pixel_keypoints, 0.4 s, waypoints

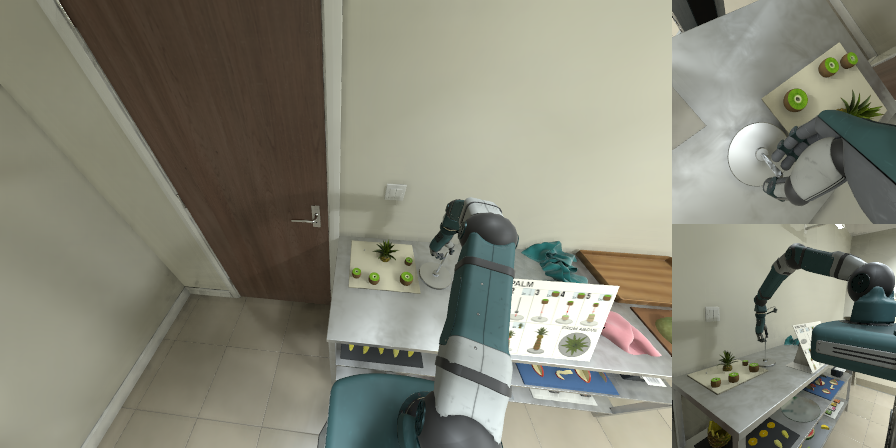R 462 127 939, 60 54 58, -80 46 39, 20, tips 15 29 125, 24 64 125, 6 64 125. Base. Camera 918, 0 -71 -70

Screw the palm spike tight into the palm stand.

R611538457612536507606551490i500500500m500500500 B500500500
